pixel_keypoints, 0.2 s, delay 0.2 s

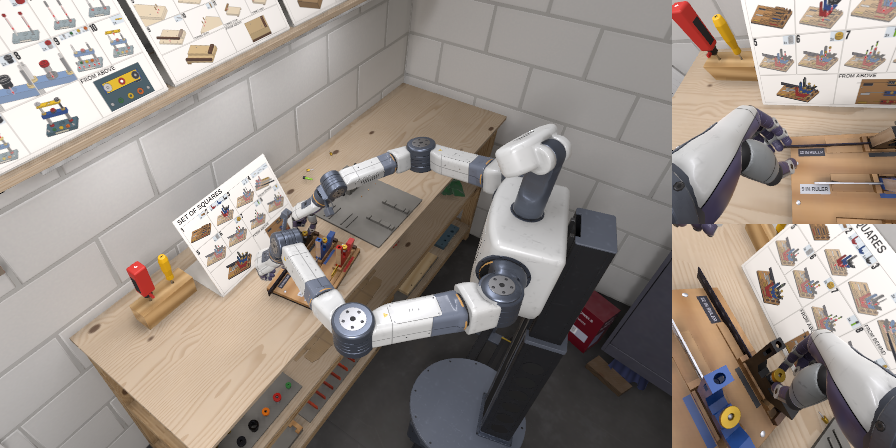R -110 28 1640, 1 72 70, -100 4 -3, 7, tips 14 31 124, 16 61 125, 6 44 73, -10 40 65, -21 39 59. L -178 130 1452, 27 42 86, 96 -10 -25, 18, tips 15 -31 124, 21 -64 125, 4 -63 125, -12 -64 122, -27 -66 110. Base. Camera 1253, -1 -72 -70

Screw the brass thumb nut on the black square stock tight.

R466472499468512496466509502t502507499i501494499m500500496r500500496l501500496 L426540500448561499435562501t500500500i500499500l500500500 B500500500
